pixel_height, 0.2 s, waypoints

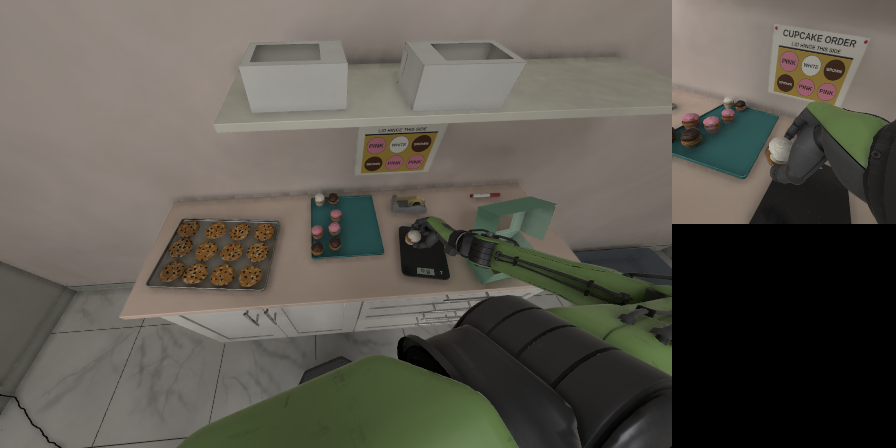R 260 623 407, -46 87 17, -4 -22 98, 24, tips 15 19 124, 15 73 125, 6 44 71, -10 40 63. Base. Camera 766, 0 80 59, 100 0 0

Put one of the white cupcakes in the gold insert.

R434235162492466500496t500502500i500498500m500500500r500500500 B500500500
